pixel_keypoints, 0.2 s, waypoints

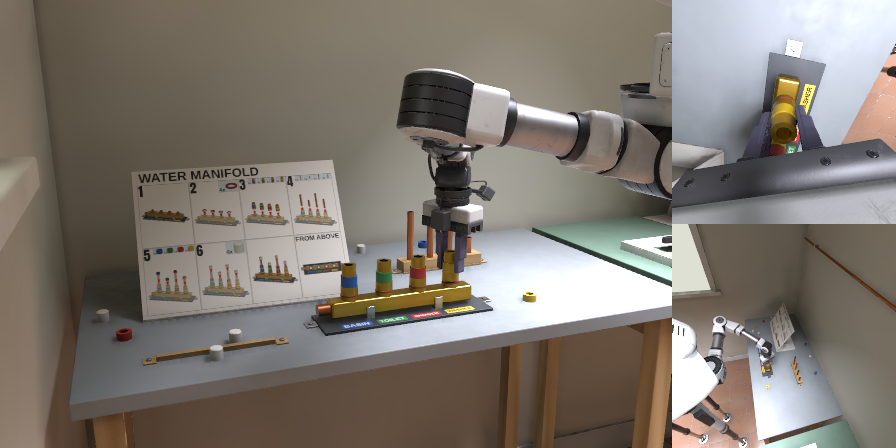R 223 78 1268, 1 97 25, 67 17 -72, 30. Base. Camera 1292, -2 -97 -24

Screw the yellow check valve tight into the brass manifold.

R614469500610556492616560508 B500500500
